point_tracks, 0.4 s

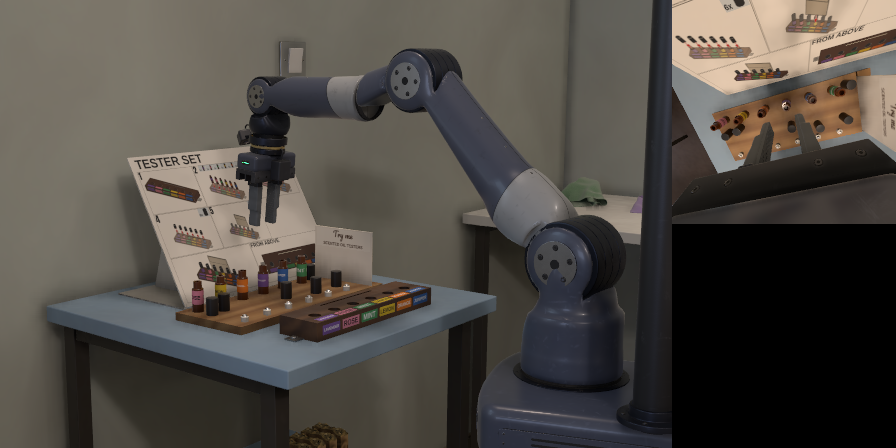R -134 -12 1786, -8 97 22, 61 -12 78, 34. Base. Camera 1240, 0 -99 -16
0: (266.3, 152.2, 1.760)
1: (252.1, 218.4, 1.765)
2: (271.5, 214.9, 1.807)
base: (0.000, 0.000, 0.000)

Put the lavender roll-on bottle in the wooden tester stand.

0: (265.6, 184.0, 1.776)
1: (251.4, 249.5, 1.781)
2: (270.9, 245.3, 1.823)
base: (0.000, 0.000, -0.001)
